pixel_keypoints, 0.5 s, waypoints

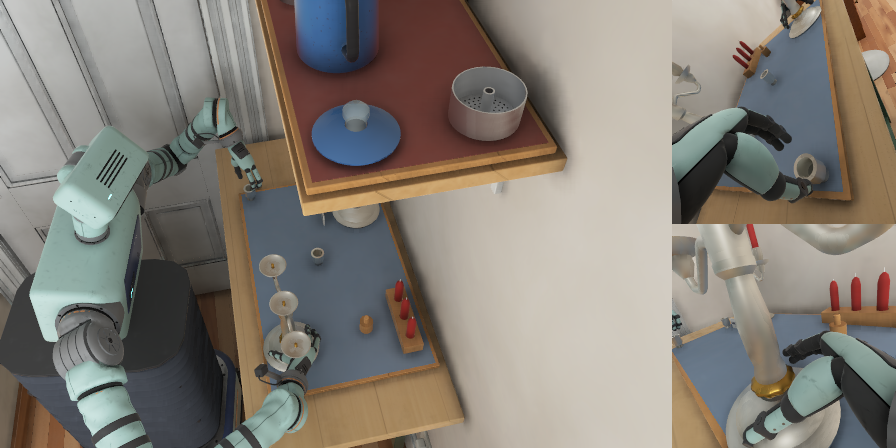R -102 267 1361, -44 -26 86, 83 -49 27, 81, tips 13 -10 103, 20 89 104, 5 90 106. L -241 -117 1631, 2 63 78, -73 -52 44, 46, tips 13 -10 105, 20 -68 105, 5 -69 105. Base. Camera 1273, -3 -63 -78

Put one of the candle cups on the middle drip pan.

R475715512t500501501i500499501m500500500 L405387500402425501420444499t500501500i500500500m500500500 B500500500
